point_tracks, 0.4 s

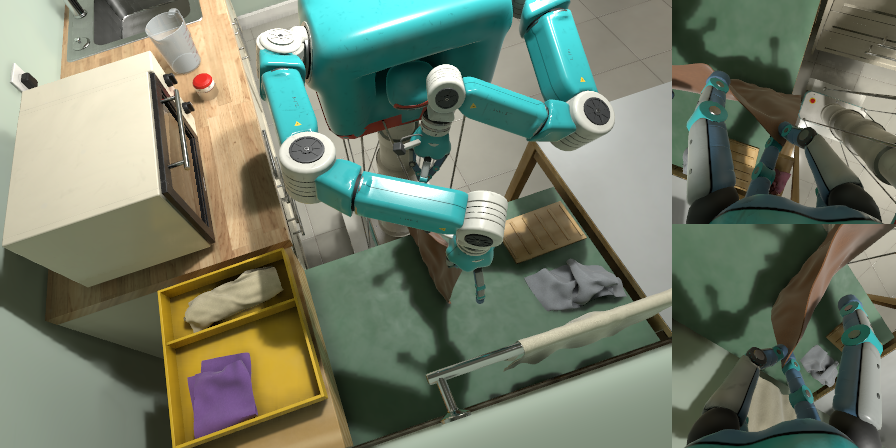R 256 79 804, 16 40 90, 95 -31 -3, 0, tips 0 -4 123, 76 0 122, 0 3 127, -76 0 122. L 194 -107 908, -5 68 73, -97 -20 13, 0, tips 0 1 124, 76 0 122, 0 -6 128, -80 0 120. Base. Camera 1773, -14 -46 -88
0: (472.0, 240.7, 0.696)
1: (458.4, 264.0, 0.805)
2: (468.0, 260.9, 0.804)
3: (0.000, -0.004, 0.123)
4: (0.076, 0.000, 0.122)
5: (0.000, 0.003, 0.127)
6: (-0.076, 0.000, 0.122)
10: (432.9, 130.4, 0.820)
11: (416.6, 174.7, 0.909)
12: (425.4, 176.4, 0.906)
13: (0.000, 0.001, 0.124)
14: (0.076, 0.000, 0.122)
15: (0.000, -0.006, 0.128)
16: (-0.080, 0.000, 0.120)
base: (0.000, 0.000, 0.000)

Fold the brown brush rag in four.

0: (472.6, 246.7, 0.723)
1: (462.5, 267.6, 0.832)
2: (471.9, 264.5, 0.830)
3: (0.000, 0.016, 0.110)
5: (0.000, -0.031, 0.102)
10: (439.7, 137.8, 0.847)
11: (421.9, 180.2, 0.935)
12: (430.5, 182.0, 0.933)
13: (0.000, -0.019, 0.110)
15: (0.000, 0.029, 0.103)
16: (-0.084, 0.000, 0.118)
